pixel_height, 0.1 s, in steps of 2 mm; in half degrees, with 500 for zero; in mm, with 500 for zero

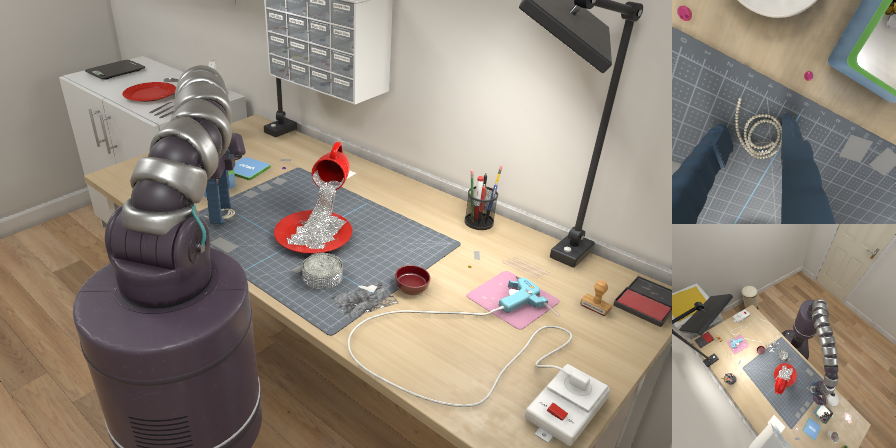R -337 901 1520, 1 100 7, 12 -7 99, 69. Camera 1665, 0 54 84, 100 1 0

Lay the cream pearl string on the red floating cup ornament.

R223205381501500499486
